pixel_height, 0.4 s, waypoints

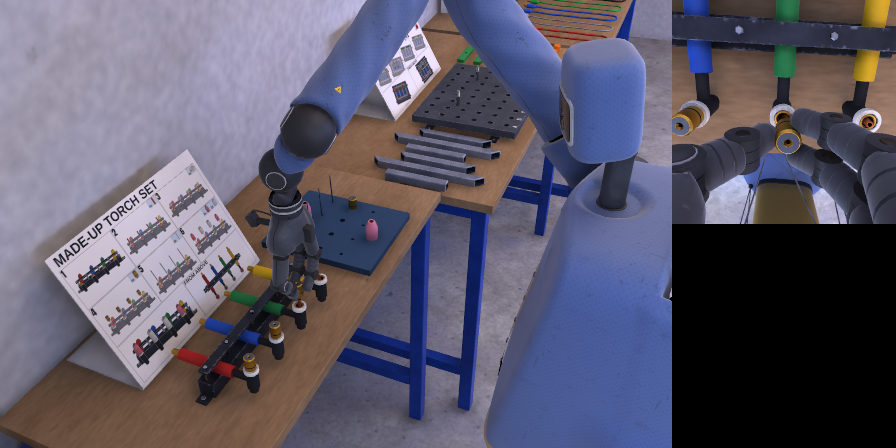R -120 887 1051, 2 100 3, 45 -3 89, 7, tips 0 -16 176, 15 15 178, -15 13 178. Base. Camera 998, -3 58 81, 100 5 0

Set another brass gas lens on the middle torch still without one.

R297289098500500501493t500510496i500491497m500493497 B500500500
